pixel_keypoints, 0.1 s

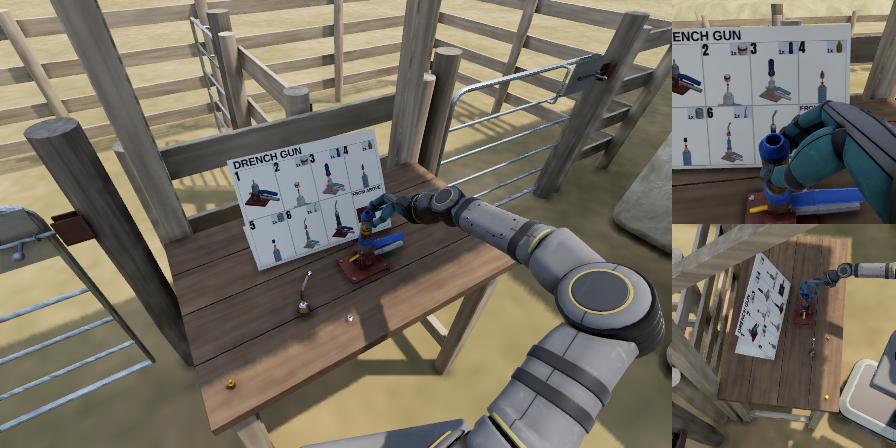R 78 -11 805, -71 54 44, -6 -68 73, 24, tips 13 20 105, 18 57 106, 3 57 106. Base. Camera 710, 0 -73 -68

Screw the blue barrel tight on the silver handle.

R571451495531498508531487492t503529488i499481492m501490495 B500500500
